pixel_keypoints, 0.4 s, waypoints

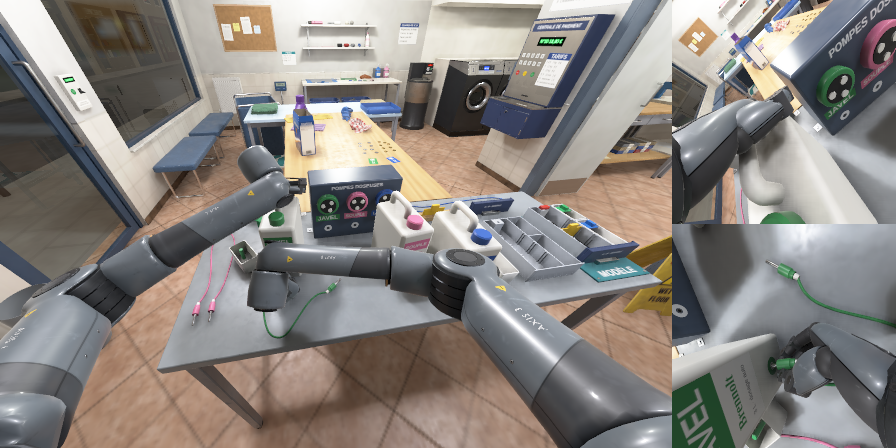R -165 144 658, -47 -28 84, 45 74 50, 0, tips 17 45 119, 25 64 123, 6 53 118, -13 40 67. L -150 -42 685, 0 76 65, 2 65 -76, 0, tips 58 -90 67, 28 -90 124, 6 -90 124, -16 -89 120. Base. Camera 1460, 0 -77 -63

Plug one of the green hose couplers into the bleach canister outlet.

R457610487442571489446578489t509524486i499483494m500499499r500500499 L445422516451478512452472512t500500501i499509501m500505500r500500502
